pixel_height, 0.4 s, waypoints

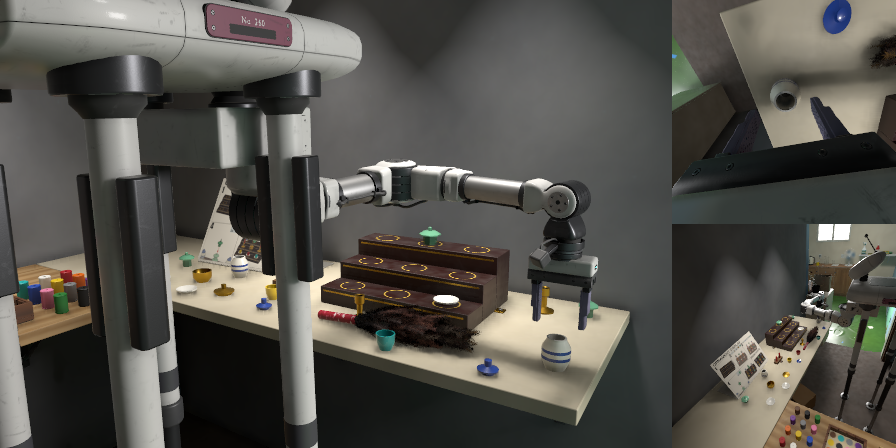R 409 384 990, 0 100 1, -82 0 58, 70. Base. Camera 485, 0 20 98, 100 2 0

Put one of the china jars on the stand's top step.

R555347041 B500500500
